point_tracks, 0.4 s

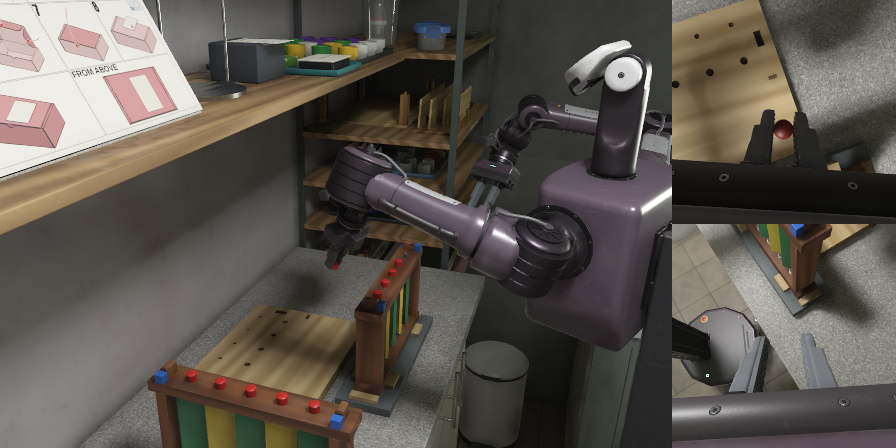R 360 -43 1552, -47 88 -8, -65 -28 71, 30. L -5 89 1474, -30 73 61, 71 -26 66, 17. Base. Camera 828, 0 -93 -37
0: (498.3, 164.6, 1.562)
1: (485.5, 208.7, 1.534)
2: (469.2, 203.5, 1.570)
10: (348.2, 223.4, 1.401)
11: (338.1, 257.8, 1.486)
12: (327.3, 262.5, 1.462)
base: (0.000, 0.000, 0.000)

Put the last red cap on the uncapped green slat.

10: (378.8, 196.5, 1.375)
11: (364.2, 234.1, 1.455)
12: (358.5, 236.5, 1.442)
